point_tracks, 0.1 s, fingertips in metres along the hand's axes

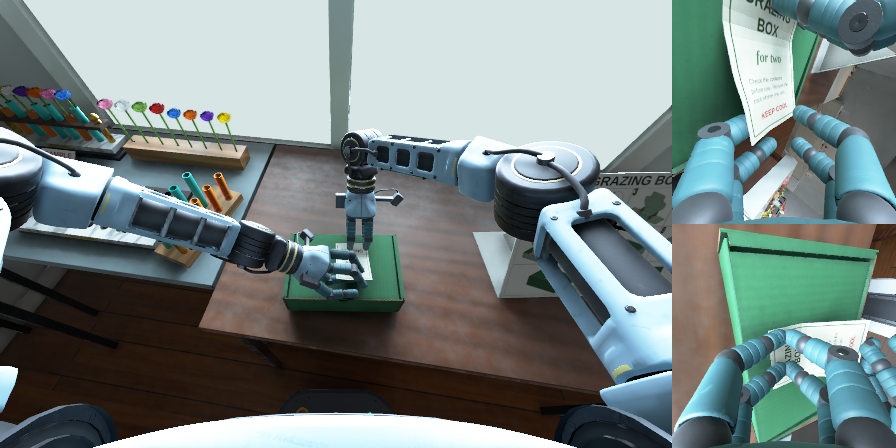R 52 45 633, -1 89 46, -1 46 -89, 0, tips 19 -4 130, 19 7 131, -19 7 132, -19 -4 130. L 39 116 553, 84 37 39, 53 -68 -51, 15, tips 18 16 131, 19 -16 131, -19 -15 131, -19 15 131. Base. Head 0 54. Camera 635, 0 -59 -81
0: (359.4, 194.3, 0.578)
1: (356.7, 240.0, 0.642)
2: (357.2, 244.5, 0.624)
3 thumb: (0.019, -0.004, 0.130)
4 index: (0.019, 0.007, 0.131)
5 middle: (-0.019, 0.007, 0.132)
6 ring: (-0.019, -0.004, 0.130)
10: (302.0, 261.3, 0.506)
11: (359.1, 274.7, 0.544)
12: (349.3, 284.5, 0.562)
13 thumb: (0.018, 0.016, 0.131)
14 index: (0.019, -0.016, 0.131)
15 middle: (-0.019, -0.015, 0.131)
16 ring: (-0.019, 0.015, 0.131)
base: (0.000, 0.000, 0.000)
head: (0.001, 0.942)

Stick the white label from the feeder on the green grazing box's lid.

0: (359.0, 195.1, 0.579)
1: (356.5, 240.7, 0.643)
2: (357.0, 245.1, 0.625)
3 thumb: (0.019, 0.006, 0.126)
4 index: (0.019, -0.009, 0.123)
5 middle: (-0.019, -0.012, 0.122)
6 ring: (-0.019, 0.012, 0.122)
10: (305.0, 265.3, 0.496)
11: (360.1, 278.7, 0.544)
12: (349.5, 287.7, 0.561)
14 index: (0.019, -0.015, 0.131)
15 middle: (-0.019, -0.016, 0.131)
